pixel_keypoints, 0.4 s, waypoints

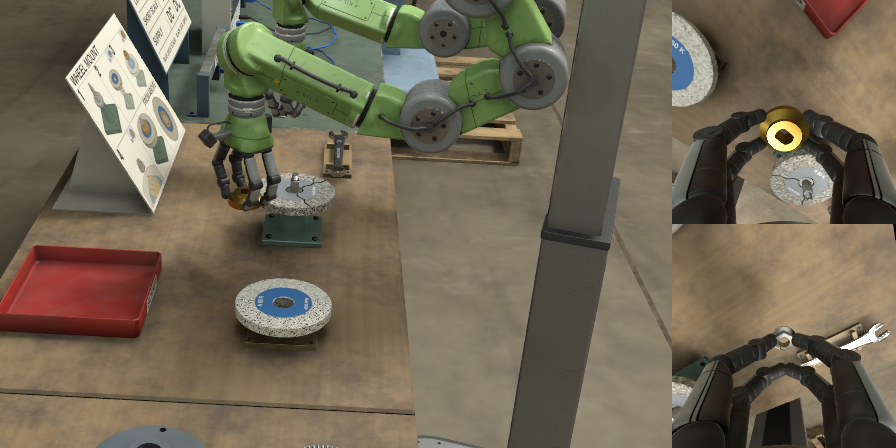R -99 -231 2103, -6 89 45, 48 -37 79, 14, tips 18 -14 146, 18 16 147, -18 7 143, -18 -4 143. L -153 -49 1738, -5 89 46, -66 -38 65, 39, tips 19 28 146, 18 -27 146, -18 -28 146, -18 29 146. Base. Camera 895, 6 -89 -45

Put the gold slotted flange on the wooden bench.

R453244500448332503453327497t500515494i501475488m500488494r500513493 L400434509391522506407537511t500485496i500522493m500524493r500476493 B500500500
